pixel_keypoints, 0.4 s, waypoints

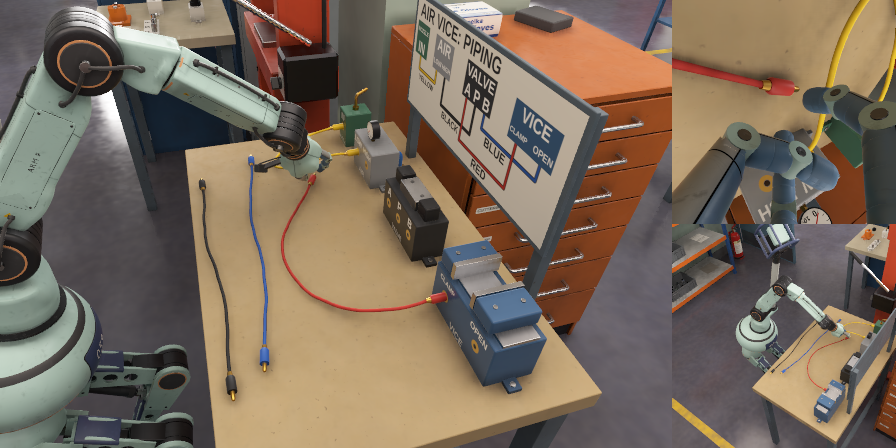R -64 -124 1172, 13 23 96, 19 -96 20, 36, tips 0 28 102, 22 12 146, -22 12 146. Base. Camera 711, 1 -76 -64

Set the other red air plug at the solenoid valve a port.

R463413530471452528476424526t500500500i500500499m501500500 B500500500
